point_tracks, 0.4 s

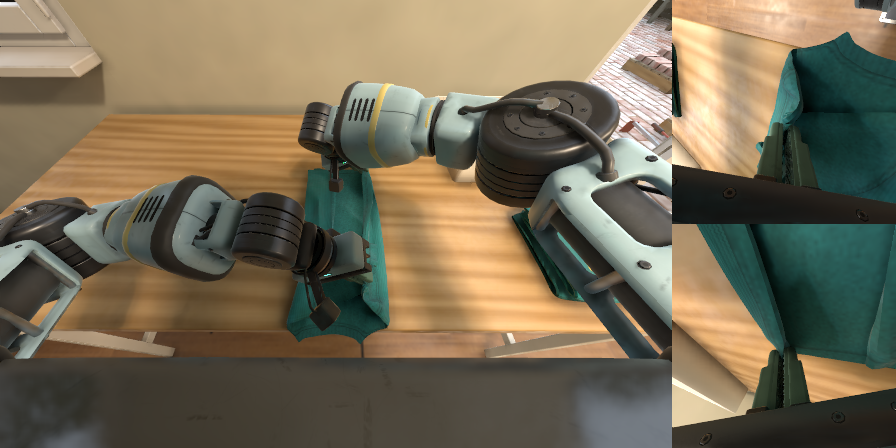R 71 -148 594, 48 12 87, -87 19 46, 3. L 49 94 401, 59 41 70, -81 32 50, 5. Base. Head 0 55. Camera 1239, 0 -57 -82
0: (341.0, 148.5, 0.489)
1: (365.8, 165.8, 0.588)
2: (357.7, 168.5, 0.599)
10: (319.2, 255.0, 0.317)
11: (356.2, 276.9, 0.407)
12: (368.4, 274.0, 0.395)
base: (0.000, 0.000, 0.000)
head: (0.000, 0.960)

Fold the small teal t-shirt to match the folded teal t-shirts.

0: (332.9, 153.4, 0.499)
1: (361.5, 167.4, 0.593)
2: (354.9, 170.0, 0.604)
10: (305.1, 258.4, 0.332)
11: (349.3, 278.8, 0.415)
12: (360.8, 275.4, 0.400)
head: (0.000, 0.958)
